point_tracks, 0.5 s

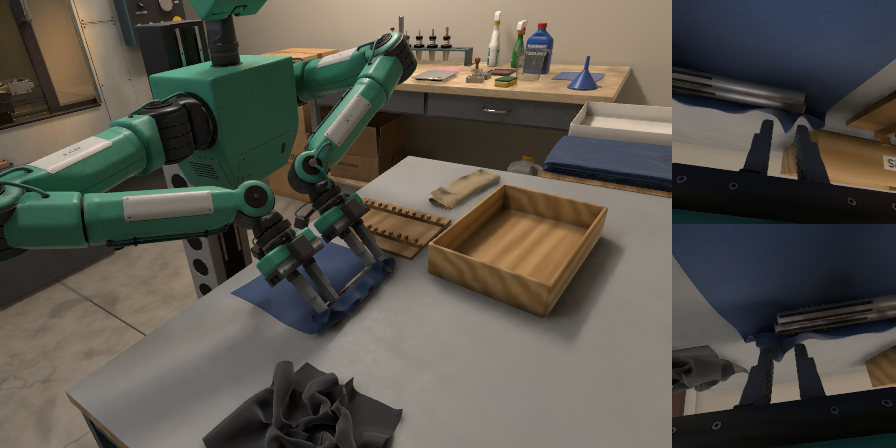R -18 131 748, 62 79 -3, 57 -42 70, 22. L 72 62 858, 62 79 -4, 58 -42 70, 23. Base. Camera 514, -6 -88 -48
0: (281.4, 244.2, 0.752)
1: (316.8, 306.2, 0.733)
2: (331.4, 292.7, 0.763)
10: (333.9, 206.7, 0.863)
11: (376.9, 249.6, 0.873)
12: (365.7, 259.8, 0.843)
base: (0.000, 0.000, 0.000)

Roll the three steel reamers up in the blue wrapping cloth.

0: (290.4, 243.3, 0.736)
1: (324.8, 308.7, 0.712)
2: (343.7, 290.7, 0.751)
10: (342.9, 205.0, 0.847)
11: (388.3, 247.0, 0.862)
12: (373.9, 260.4, 0.823)
